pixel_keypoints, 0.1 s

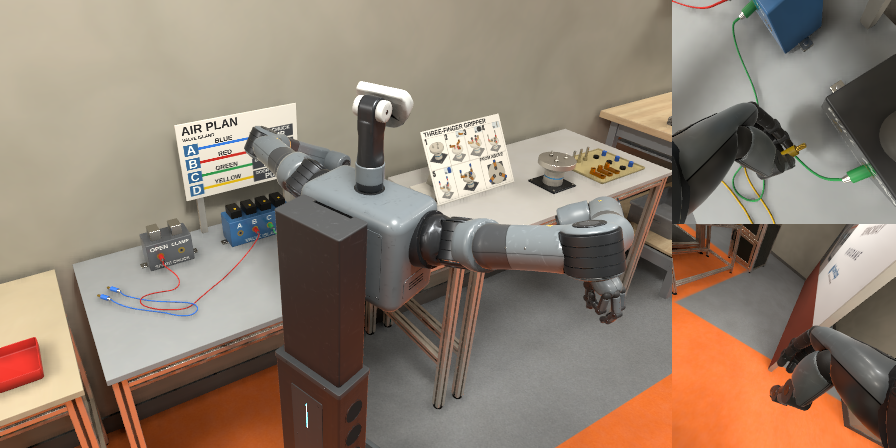R 606 197 1253, 4 84 55, 45 47 -76, 30, tips 17 23 123, 26 70 124, 6 70 124, -13 40 66. L 28 -40 2006, 50 50 71, 65 -76 8, 9, tips 16 -33 124, 24 -58 125, 6 -59 124, -14 -43 56. Base. Camera 1075, 0 -85 -52

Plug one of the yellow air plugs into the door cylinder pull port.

R772564500750615502770636498t500499500i500500500r500500500 L486453512504477511501482512t503480493i499511496m500509496r500500500 B500500500
